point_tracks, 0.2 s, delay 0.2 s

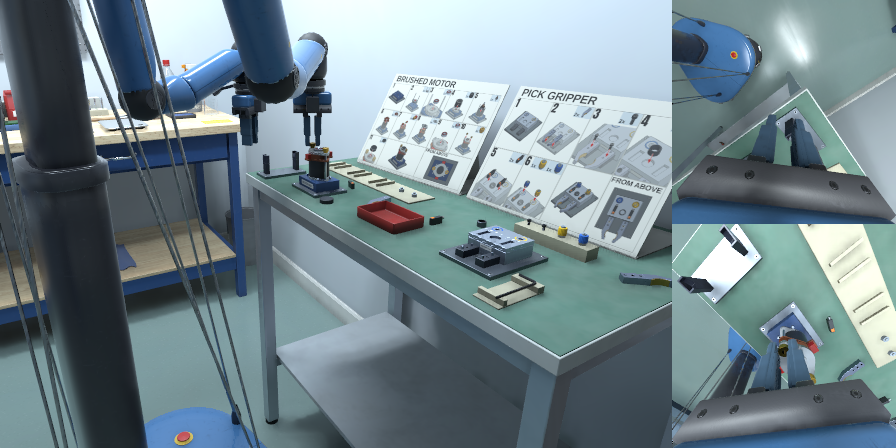R -60 -214 1287, -1 94 35, 100 -2 8, 15. L -236 -231 1373, -1 93 36, 28 -34 90, 23. Base. Camera 380, 1 -93 -36
0: (311.1, 91.7, 1.244)
1: (304.8, 139.8, 1.285)
2: (318.3, 139.7, 1.288)
10: (246.5, 94.0, 1.330)
11: (252.3, 137.4, 1.392)
12: (245.5, 140.4, 1.353)
base: (0.000, 0.000, 0.000)

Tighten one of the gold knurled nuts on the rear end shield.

0: (310.7, 91.1, 1.244)
1: (301.5, 139.2, 1.284)
2: (320.9, 139.0, 1.288)
10: (246.4, 93.9, 1.330)
11: (252.2, 137.4, 1.392)
12: (245.4, 140.4, 1.353)
